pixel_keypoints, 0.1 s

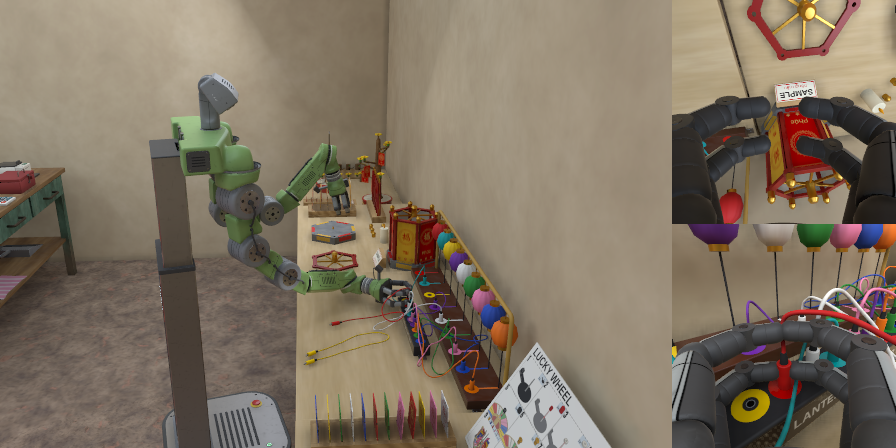R 257 248 2066, 85 15 -50, -52 30 -80, 0, tips 18 -6 130, 18 5 131, -18 10 128, -18 -11 128. L 34 -51 2417, 27 85 44, 2 -47 88, 21, tips 19 18 131, 18 -18 131, -18 -19 131, -18 19 131. Base. Camera 1019, 0 -94 -34

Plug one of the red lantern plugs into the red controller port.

R542595500574604500572607500t501504495i500491490m500489494r500511494 L499441500t500500500i500500500m500500500r500500500 B500500500
